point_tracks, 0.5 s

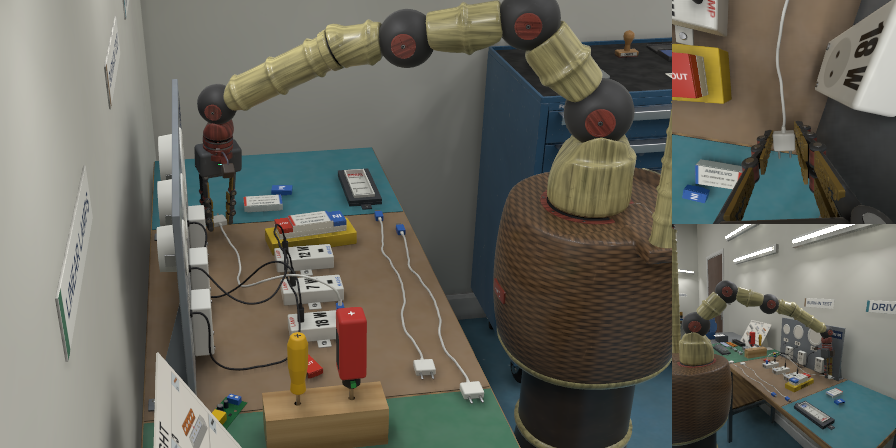R -259 -16 2054, -6 82 56, -92 18 -36, 34. Base. Camera 982, 0 -89 -46
0: (217.3, 169.2, 1.987)
1: (229.5, 213.7, 2.064)
2: (206.2, 217.9, 2.045)
base: (0.000, 0.000, 0.000)

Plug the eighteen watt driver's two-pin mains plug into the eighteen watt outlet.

0: (234.6, 163.8, 1.941)
1: (233.3, 211.5, 2.009)
2: (228.5, 215.2, 1.993)
